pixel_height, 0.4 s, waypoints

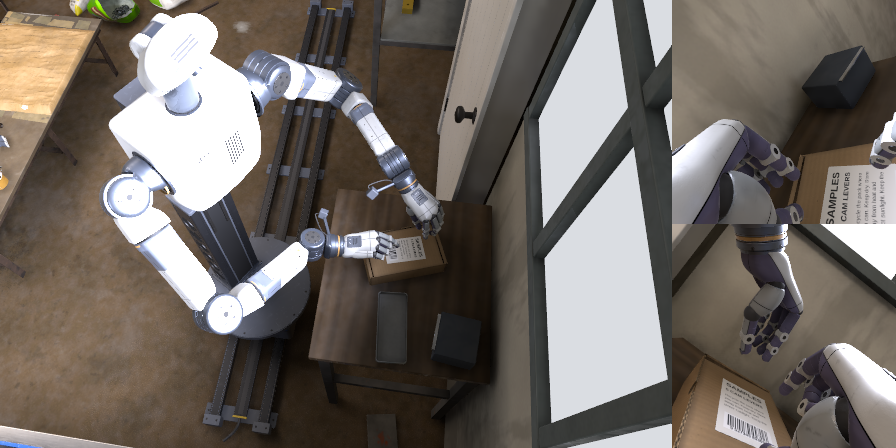R 103 1335 629, 69 72 1, 72 -69 1, 33, tips 14 13 124, 16 78 127, 7 43 74, -10 40 66, -21 39 59. L 209 1310 674, 19 96 -21, -62 28 73, 22, tips 13 -27 124, 24 -63 129, 3 -66 127, -13 -63 122, -28 -65 110. Base. Camera 1435, -3 88 47, 100 3 0

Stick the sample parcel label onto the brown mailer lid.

R367243145500500500496t500504500i499499499m500501501r500500501l500500500 L421204170500500500520t501511500i498487497m501491498r500487499l501487498 B500500500
